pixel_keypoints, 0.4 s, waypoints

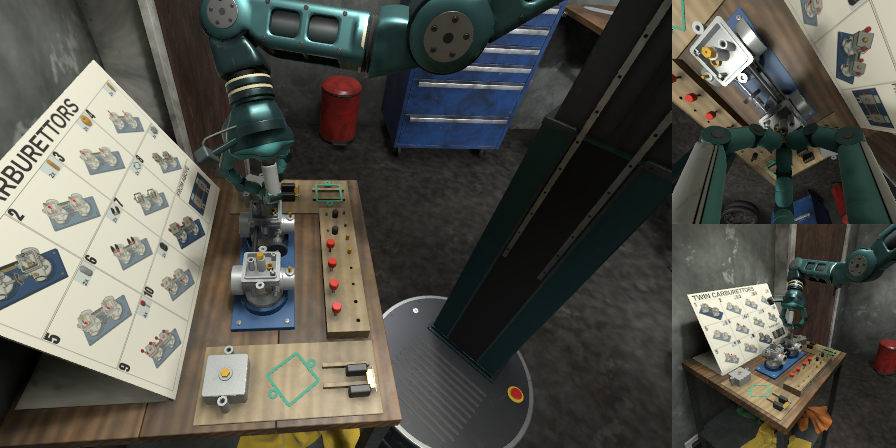R -117 -48 584, -7 70 71, -45 -66 60, 5, tips 0 -11 135, 9 5 135, -9 5 135. Base. Camera 520, 8 -69 -72

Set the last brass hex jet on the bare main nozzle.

R422356499429460503425449497t500502498i497498497m504498497 B500500500
